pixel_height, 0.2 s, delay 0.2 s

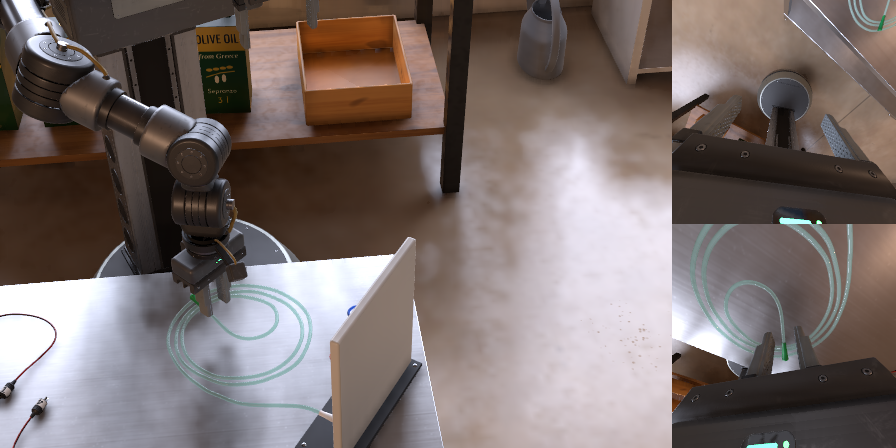R -215 1238 1168, 0 100 0, -65 0 -76, 28. L -113 968 1517, 0 100 0, -88 0 -47, 110. Camera 1299, -1 68 73, 100 2 0

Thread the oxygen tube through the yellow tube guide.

R216303057500500500500 L278029331
